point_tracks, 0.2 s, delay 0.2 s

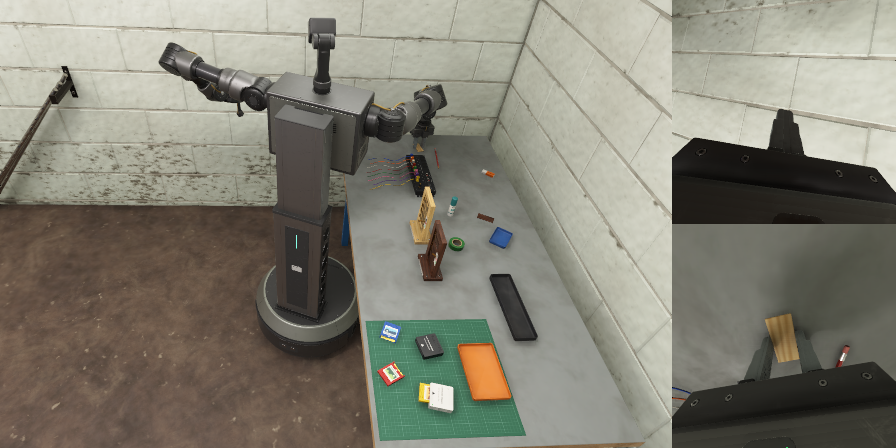R 424 -401 2352, -6 71 70, 95 -16 25, 32. L -416 -627 2257, 26 -21 94, -94 -27 20, 0. Base. Camera 1331, 6 -72 -69
0: (422.1, 124.8, 2.268)
1: (413.0, 145.6, 2.345)
2: (422.2, 144.4, 2.358)
10: (239.6, 94.4, 2.144)
11: (248.8, 95.3, 2.259)
12: (252.5, 96.2, 2.255)
base: (0.000, 0.000, 0.000)

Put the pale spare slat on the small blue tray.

0: (424.9, 118.7, 2.237)
1: (418.4, 139.7, 2.317)
2: (422.1, 139.3, 2.322)
10: (239.7, 94.4, 2.144)
11: (248.8, 95.2, 2.259)
12: (252.6, 96.2, 2.255)
base: (0.000, 0.000, -0.001)
